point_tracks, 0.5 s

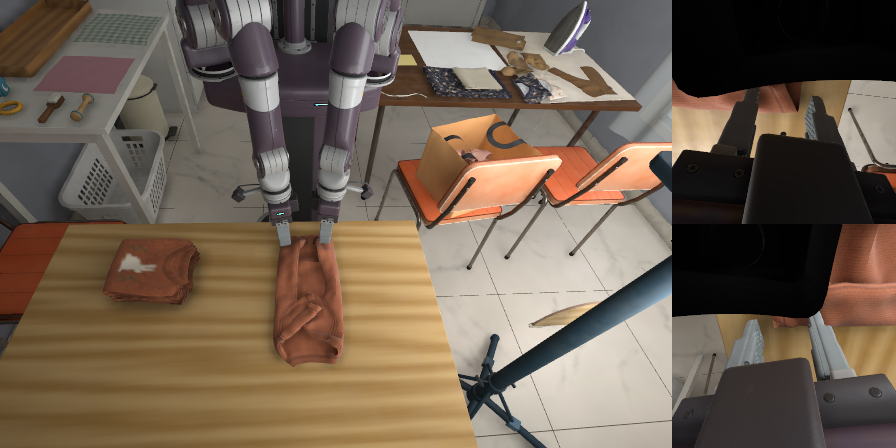R -135 24 890, 2 73 68, 25 66 -71, 46. L -28 19 903, -13 74 66, 5 -66 75, 47. Base. Camera 1528, 8 -62 -78
0: (276.2, 195.6, 0.809)
1: (280.6, 224.0, 0.914)
2: (284.1, 241.3, 0.867)
10: (329.7, 193.5, 0.824)
11: (325.2, 221.9, 0.929)
12: (323.5, 239.2, 0.878)
base: (0.000, 0.000, 0.000)

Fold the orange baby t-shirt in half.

0: (276.3, 199.8, 0.820)
1: (280.8, 227.4, 0.925)
2: (284.3, 244.6, 0.878)
10: (329.1, 197.4, 0.835)
11: (324.8, 225.1, 0.939)
12: (322.9, 242.3, 0.889)
